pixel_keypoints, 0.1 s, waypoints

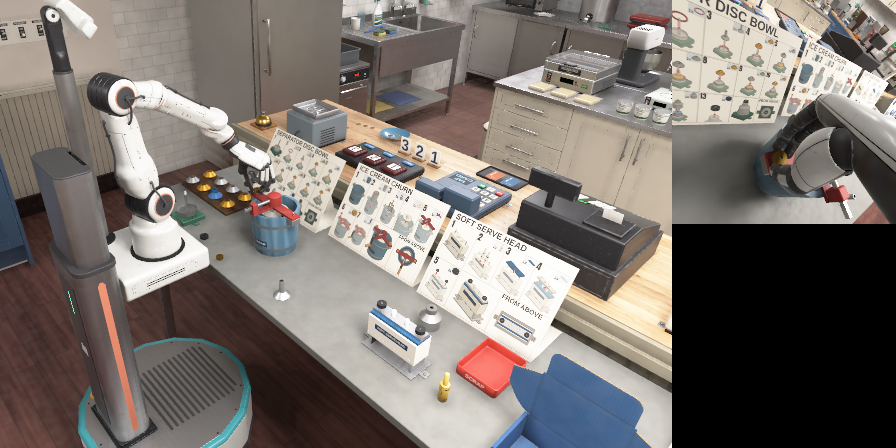R -289 -132 1965, -4 85 53, 100 0 7, 19, tips 21 46 177, 34 86 179, 9 85 178, -14 57 94, -30 55 84. Base. Camera 1133, 4 -85 -53

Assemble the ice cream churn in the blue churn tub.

R419400500417444500424445499t502510497i499493498m500496498r500500498l501501499 B500501500
